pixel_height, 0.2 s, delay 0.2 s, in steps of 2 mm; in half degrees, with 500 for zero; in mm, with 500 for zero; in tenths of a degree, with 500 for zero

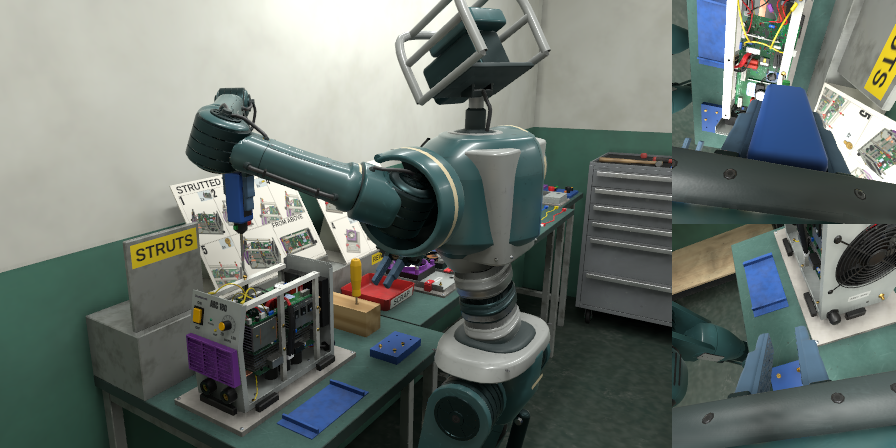R 103 488 1286, -52 62 -58, -74 0 67, 24. L -209 272 1194, 1 100 0, -80 0 59, 44. Base. Camera 1480, 0 26 97, 100 2 0

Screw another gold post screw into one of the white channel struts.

R401313452502499498500 L239201605500500500490 B500500500
